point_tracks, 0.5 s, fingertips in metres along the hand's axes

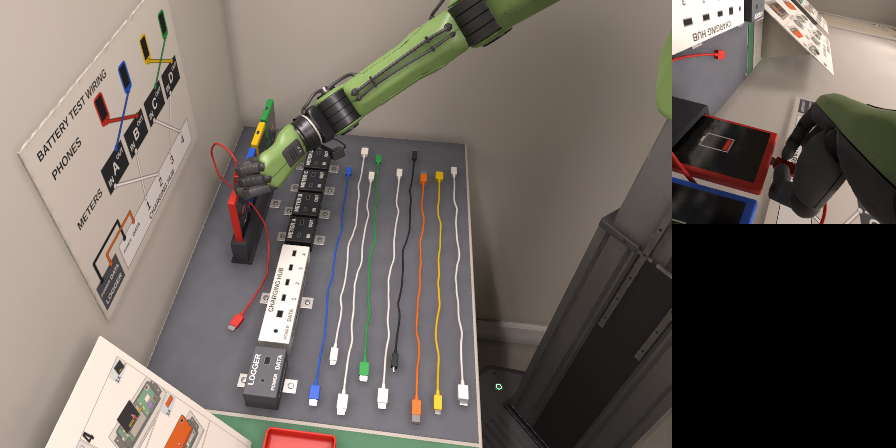R -178 -72 971, -92 24 32, -9 66 -74, 2, tips 19 33 107, 19 56 108, 6 45 62, -10 44 55. Base. Camera 824, 0 -69 -73
0: (294.6, 162.9, 0.932)
1: (234.8, 177.8, 0.979)
2: (231.9, 185.6, 0.963)
3 thumb: (0.019, 0.033, 0.107)
4 index: (0.019, 0.056, 0.108)
5 middle: (0.006, 0.045, 0.062)
6 ring: (-0.010, 0.044, 0.055)
base: (0.000, 0.000, 0.000)

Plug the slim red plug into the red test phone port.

0: (296.1, 164.5, 0.938)
1: (236.5, 179.7, 0.984)
2: (233.9, 186.7, 0.969)
3 thumb: (0.022, 0.054, 0.094)
4 index: (0.023, 0.038, 0.096)
5 middle: (0.006, 0.046, 0.062)
